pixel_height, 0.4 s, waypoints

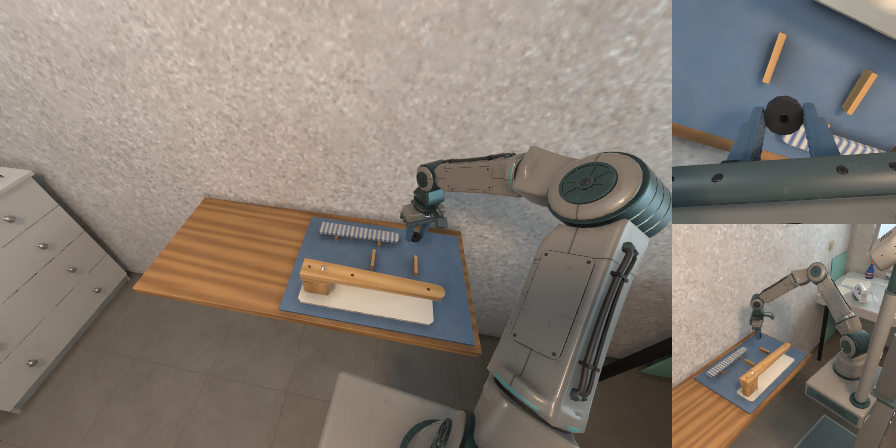R 244 627 551, 0 100 0, -96 0 -28, 35. Base. Camera 772, 0 72 69, 100 0 0

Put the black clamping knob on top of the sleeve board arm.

R383238173501448500490 B500500500
